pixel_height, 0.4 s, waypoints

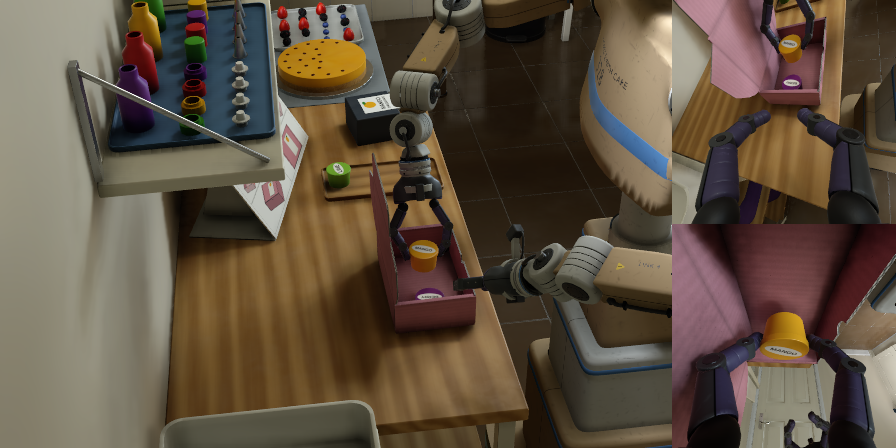R 102 1142 1470, 6 89 -45, 99 -1 11, 46, tips 0 -31 146, 0 32 146. L 176 1065 1267, -43 62 65, 90 30 31, 31, tips 0 24 146, 0 -24 146. Base. Camera 1237, -3 59 81, 100 6 0

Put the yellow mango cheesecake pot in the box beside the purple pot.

R422273040500500501485t500512497i500483496 L474285173500500500501t500500501i500500500 B500500500
